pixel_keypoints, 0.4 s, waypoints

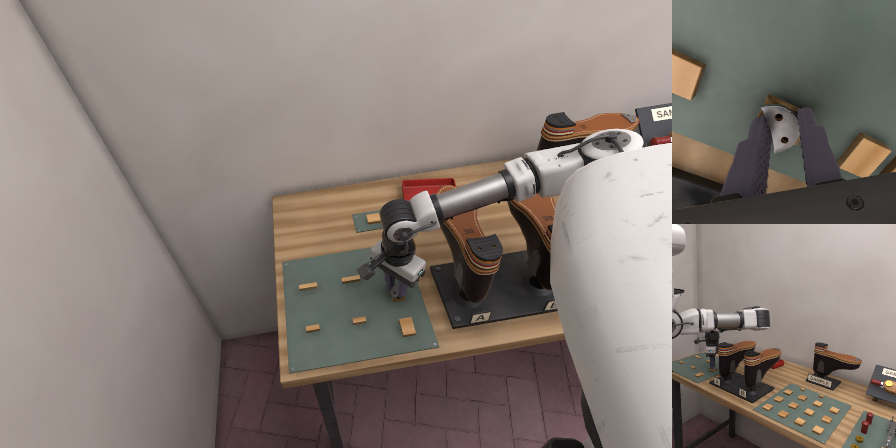R 138 146 935, 8 68 73, -74 -44 50, 23. Base. Camera 814, -9 -69 -72

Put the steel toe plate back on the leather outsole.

R576453412576520423570510415 B500500500
